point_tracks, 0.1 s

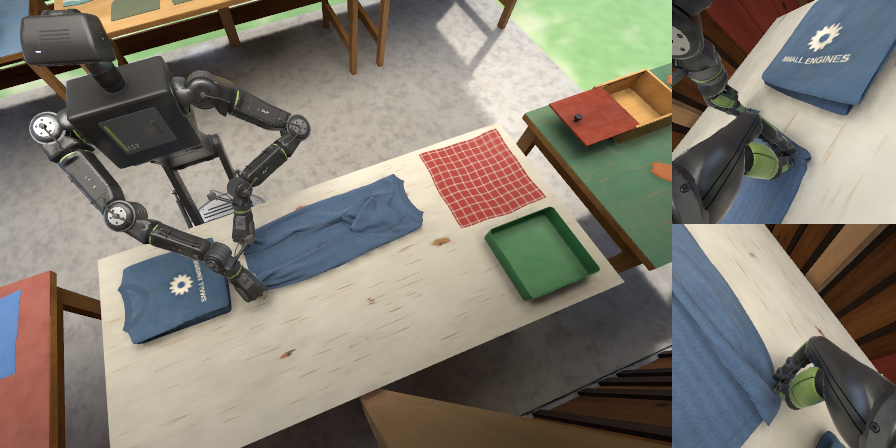R -256 229 1145, 5 42 91, 74 59 -32, 0, tips 15 34 124, 23 45 124, 6 47 125, -10 43 56, -22 42 51. L -330 62 1227, 5 44 90, 8 -90 43, 0, tips 15 -37 125, 25 -50 125, 7 -51 126, -10 -43 56, -22 -42 51. Base. Camera 1138, -4 -43 -90
0: (250.8, 280.5, 1.037)
1: (258.6, 287.8, 1.148)
2: (262.5, 291.6, 1.142)
3: (0.015, 0.034, 0.124)
4: (0.023, 0.045, 0.124)
5: (0.006, 0.047, 0.125)
6: (-0.010, 0.043, 0.056)
7: (-0.022, 0.042, 0.051)
10: (235.0, 226.0, 1.119)
11: (245.8, 237.4, 1.231)
12: (244.7, 242.4, 1.222)
13: (0.015, -0.037, 0.125)
14: (0.025, -0.050, 0.125)
15: (0.007, -0.051, 0.126)
16: (-0.010, -0.043, 0.056)
17: (-0.022, -0.042, 0.051)
base: (0.000, 0.000, 0.000)

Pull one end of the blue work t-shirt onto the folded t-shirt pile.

0: (250.7, 280.9, 1.038)
1: (258.4, 288.1, 1.150)
2: (262.3, 292.0, 1.143)
3: (0.020, 0.073, 0.104)
4: (0.017, 0.029, 0.115)
5: (0.004, 0.029, 0.113)
7: (-0.021, 0.041, 0.051)
10: (235.3, 226.1, 1.121)
11: (246.1, 237.2, 1.234)
12: (245.0, 242.3, 1.225)
13: (0.020, -0.079, 0.102)
14: (0.018, -0.031, 0.116)
15: (0.004, -0.030, 0.113)
16: (-0.011, -0.044, 0.055)
